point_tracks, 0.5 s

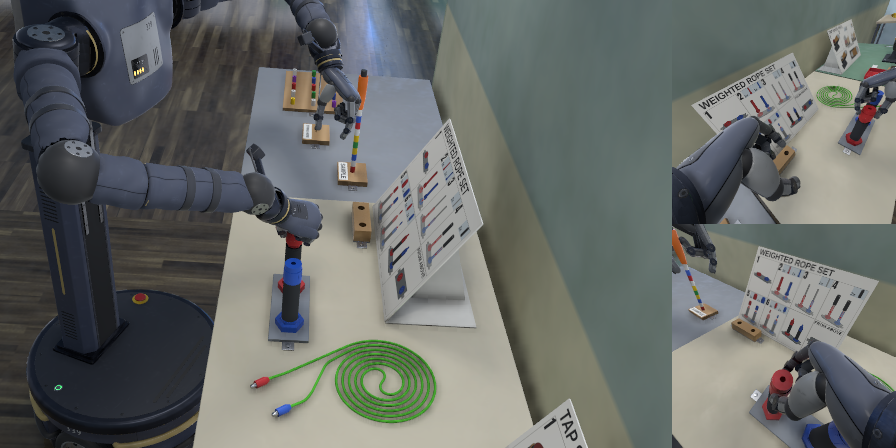R -81 16 1458, -19 46 87, 96 -8 26, 18, tips 16 24 124, 16 68 125, 6 45 63, -10 43 56, -22 42 51. L -10 -215 1642, -31 94 17, -86 -35 37, 32, tips 14 -14 124, 15 -79 126, 6 -43 74, -10 -40 66, -22 -39 60. Base. Camera 1024, 9 -81 -58
0: (303.8, 201.9, 1.354)
1: (285.3, 231.7, 1.454)
2: (303.6, 230.2, 1.463)
3: (0.016, 0.024, 0.124)
4: (0.016, 0.068, 0.125)
5: (0.006, 0.045, 0.063)
6: (-0.010, 0.043, 0.056)
7: (-0.022, 0.042, 0.051)
10: (347.1, 76.6, 1.622)
11: (320.7, 124.6, 1.652)
12: (340.5, 131.6, 1.633)
13: (0.014, -0.014, 0.124)
14: (0.015, -0.079, 0.126)
15: (0.006, -0.043, 0.074)
16: (-0.010, -0.040, 0.066)
17: (-0.022, -0.039, 0.060)
base: (0.000, 0.000, 0.000)

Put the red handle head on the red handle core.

0: (291.9, 202.2, 1.354)
1: (288.5, 230.9, 1.461)
2: (299.5, 232.7, 1.459)
3: (0.017, 0.044, 0.119)
4: (0.018, 0.050, 0.120)
5: (0.006, 0.044, 0.063)
6: (-0.011, 0.044, 0.055)
7: (-0.021, 0.042, 0.051)
10: (347.3, 76.8, 1.622)
11: (320.9, 124.8, 1.652)
12: (340.6, 131.7, 1.633)
13: (0.015, -0.014, 0.124)
16: (-0.010, -0.041, 0.066)
17: (-0.021, -0.039, 0.060)
